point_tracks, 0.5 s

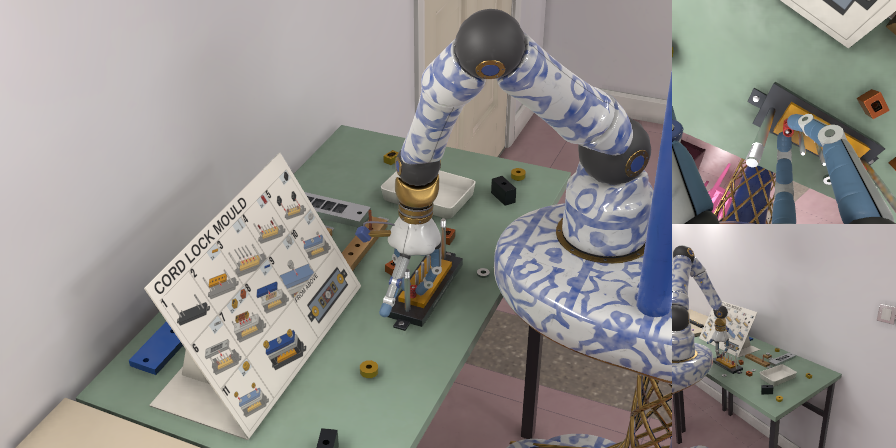R 137 112 1839, 0 85 53, 46 -47 75, 82, tips 0 -119 121, 13 6 149, -12 8 150. Base. Camera 1209, -5 -82 -57
0: (413.8, 229.1, 1.776)
1: (399.4, 300.5, 1.801)
2: (422.3, 271.1, 1.878)
3: (0.000, -0.119, 0.121)
4: (0.013, 0.006, 0.149)
5: (-0.012, 0.008, 0.150)
base: (0.000, 0.000, 0.000)

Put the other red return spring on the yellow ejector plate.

0: (413.9, 229.9, 1.777)
1: (399.9, 300.7, 1.804)
2: (421.9, 272.4, 1.878)
3: (0.000, -0.119, 0.120)
4: (0.012, 0.006, 0.148)
5: (-0.011, 0.009, 0.149)
